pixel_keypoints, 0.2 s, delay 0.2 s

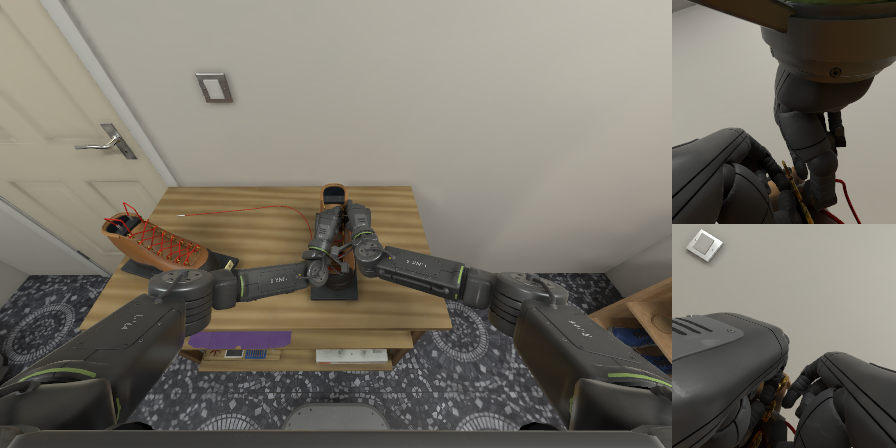R 34 -27 744, -22 -6 97, 4 -100 -5, 6, tips 14 26 91, 15 53 92, 6 37 62, -8 34 56, -18 33 50. L 13 -28 741, 37 -39 84, -1 91 42, 0, tips 14 -32 90, 16 -44 92, 6 -36 57, -8 -35 51, -18 -34 46. Base. Head 0 50. Camera 714, 0 -64 -77

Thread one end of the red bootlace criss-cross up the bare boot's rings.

R528477470514493473514475477t500500500i500500500m500500500r500500499l500500500 L486508482498492494498478490t500498498i500502499m500500500r500500500l500500500 B500500500 E500500
